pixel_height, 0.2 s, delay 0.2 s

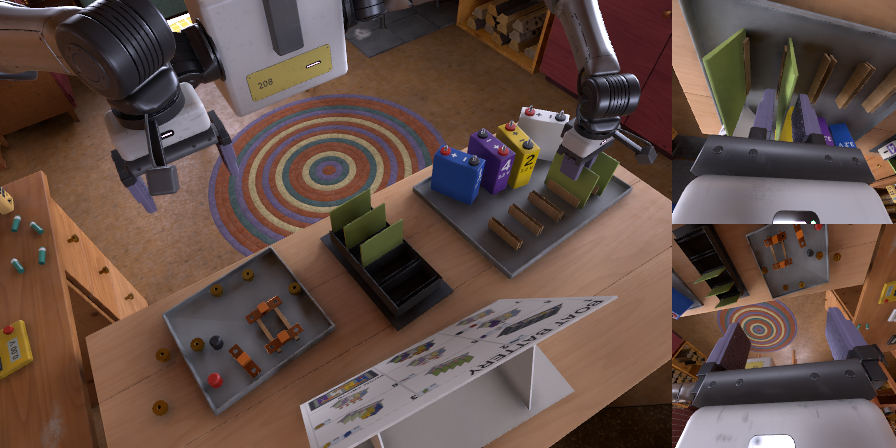R -215 373 371, 0 100 0, -88 0 -48, 94. L 426 702 651, 0 100 0, -83 0 -55, 24. Base. Camera 799, -8 79 61, 100 10 0

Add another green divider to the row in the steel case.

R187177425 L575166096500500500476 B500500500
